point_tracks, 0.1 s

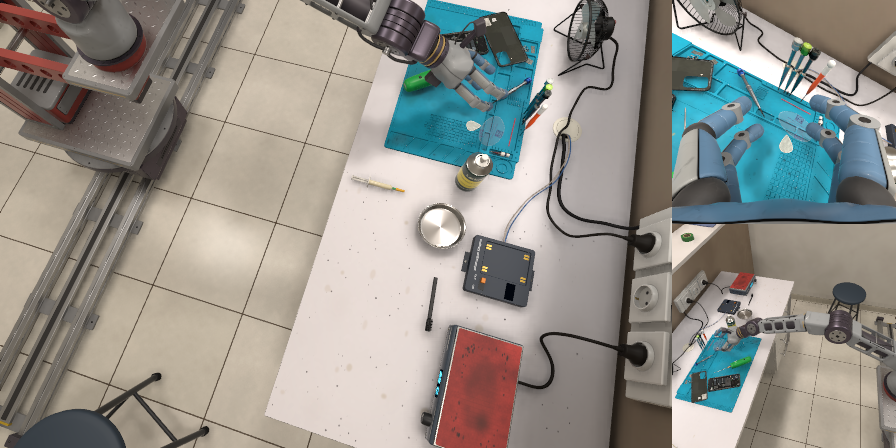R 322 -287 783, 84 26 47, 6 82 -57, 65, tips 18 -44 147, 18 37 147, -18 35 147, -18 -34 147. Base. Camera 773, -3 -29 -96
0: (447.8, 60.5, 0.727)
1: (481.6, 75.4, 0.807)
2: (493.6, 99.8, 0.759)
3: (0.018, -0.044, 0.147)
4: (0.018, 0.037, 0.147)
5: (-0.018, 0.035, 0.147)
6: (-0.018, -0.034, 0.147)
base: (0.000, 0.000, 0.000)

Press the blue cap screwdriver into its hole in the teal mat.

0: (447.7, 63.4, 0.740)
1: (481.9, 76.5, 0.816)
2: (490.9, 97.6, 0.782)
3: (0.018, -0.035, 0.147)
4: (0.018, 0.025, 0.147)
5: (-0.018, 0.023, 0.147)
6: (-0.018, -0.022, 0.147)
